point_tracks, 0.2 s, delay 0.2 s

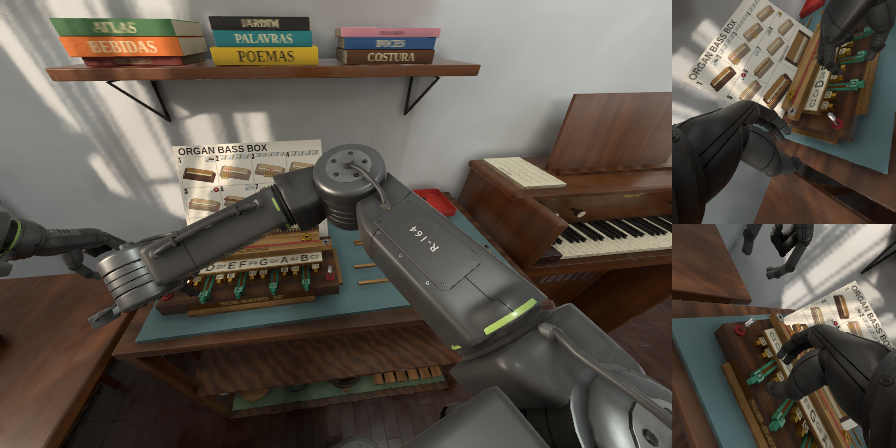R -302 124 471, 5 64 77, -56 -62 55, 33, tips 13 16 105, 20 62 105, 5 62 105, -8 33 56, -18 33 50. L -467 89 464, 0 76 64, -49 56 -67, 32, tips 12 -17 104, 20 -62 105, 5 -61 105, -8 -34 55, -18 -32 50. Base. Head -24 40. Camera 520, 0 -77 -64
0: (152.7, 251.0, 0.378)
1: (194.2, 291.8, 0.456)
2: (188.9, 272.6, 0.485)
3: (0.013, 0.016, 0.105)
4: (0.020, 0.062, 0.105)
5: (0.005, 0.062, 0.105)
6: (-0.008, 0.033, 0.056)
7: (-0.018, 0.033, 0.050)
10: (64.3, 221.6, 0.386)
11: (94.2, 275.1, 0.446)
12: (123.3, 257.9, 0.481)
13: (0.012, -0.017, 0.104)
14: (0.020, -0.062, 0.105)
15: (0.005, -0.061, 0.105)
16: (-0.008, -0.034, 0.055)
17: (-0.018, -0.032, 0.050)
base: (0.000, 0.000, 0.000)
head: (-0.418, 0.697)

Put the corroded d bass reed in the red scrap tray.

0: (160.2, 242.2, 0.389)
1: (188.3, 291.5, 0.453)
2: (194.4, 269.8, 0.491)
3: (0.013, 0.017, 0.105)
6: (-0.009, 0.033, 0.055)
7: (-0.019, 0.033, 0.050)
10: (64.2, 221.6, 0.386)
11: (94.2, 275.1, 0.446)
12: (123.2, 257.8, 0.481)
15: (0.005, -0.060, 0.105)
17: (-0.017, -0.032, 0.049)
head: (-0.416, 0.697)
